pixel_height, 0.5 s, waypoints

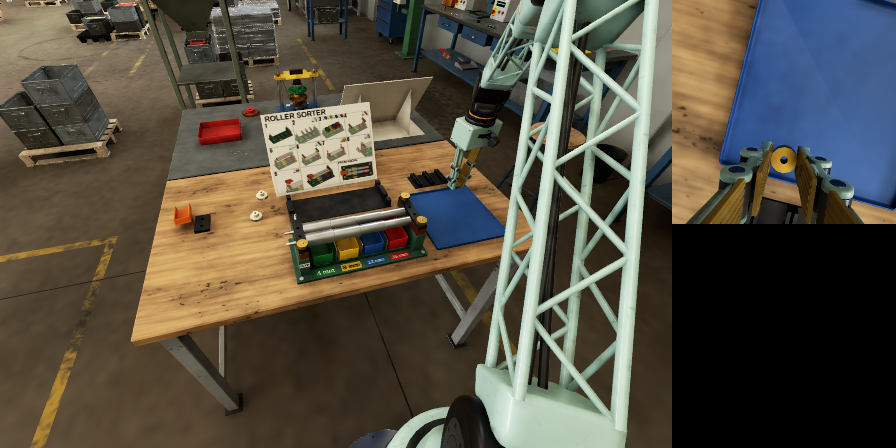R 449 658 881, 1 100 2, -93 1 -37, 29. Base. Head -15 45. Camera 738, 0 71 71, 100 0 0

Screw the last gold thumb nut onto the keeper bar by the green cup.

R431174145498429500491 E500500
